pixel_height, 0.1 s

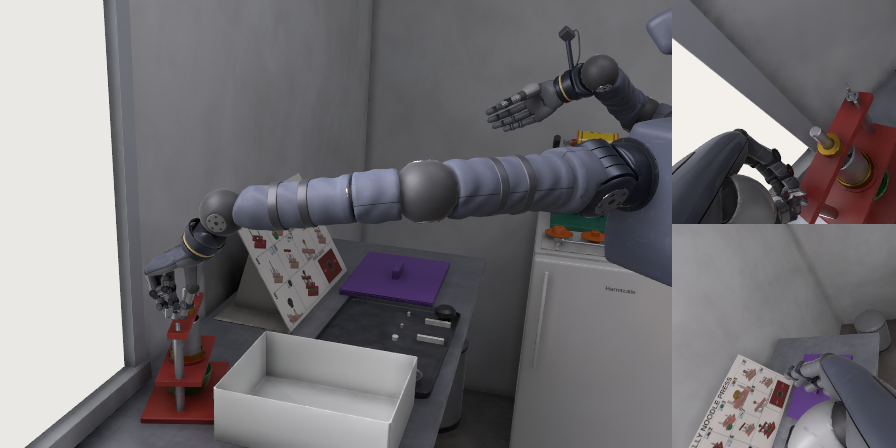R 357 208 1540, -92 38 -6, 6 30 95, 96, tips 15 -12 123, 21 106 124, 4 106 125, -13 107 122, -28 104 102. L -251 506 1104, -3 100 -2, 87 2 -49, 7, tips 15 -35 125, 24 -56 126, 6 -59 125, -10 -43 56, -22 -42 51. Base. Camera 711, 1 30 95, 100 -4 0

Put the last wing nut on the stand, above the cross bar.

R496109503t500500500 L177312199500500499493t501484495i498508497m499508496r500500500l500500500 B500500500
